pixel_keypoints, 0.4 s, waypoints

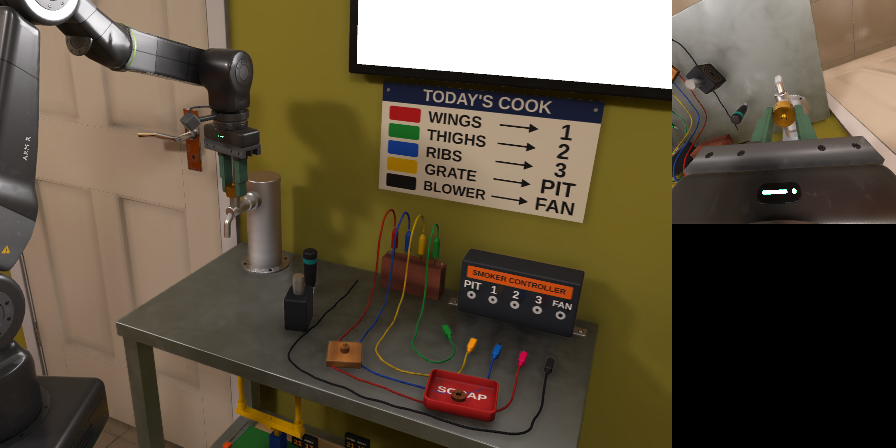R -198 -71 1175, -1 92 38, -76 -26 60, 29. Camera 596, 1 -92 -38

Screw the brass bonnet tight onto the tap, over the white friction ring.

R395357502402449509395445494
